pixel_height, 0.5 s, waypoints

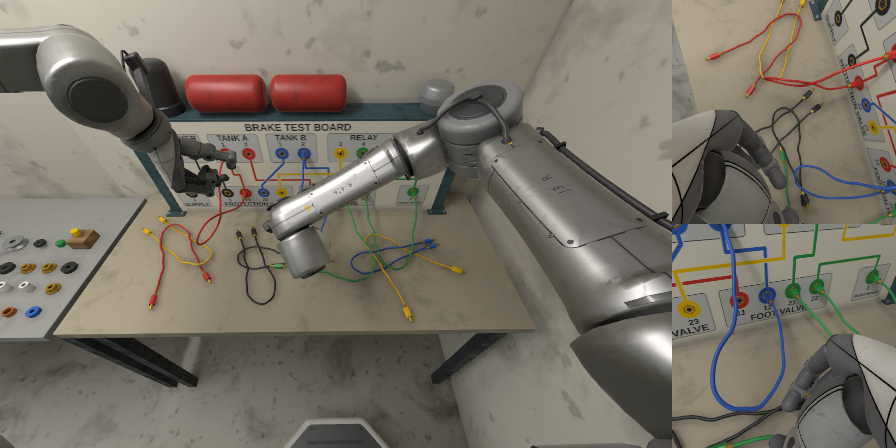R -99 559 410, -48 85 20, 60 15 79, 12, tips 16 31 122, 18 71 124, 7 47 80, -11 43 71. L -206 303 417, 70 56 44, 62 -78 1, 10, tips 17 -32 122, 18 -70 124, 7 -47 80, -11 -43 71. Base. Head -1 47. Camera 704, 0 73 68, 100 0 0

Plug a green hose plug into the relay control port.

R286259051519437501499t500499500i500500500m500500500r500500500 L229172401500500500499t501499500i500500500m499500500r500500500 B500500500
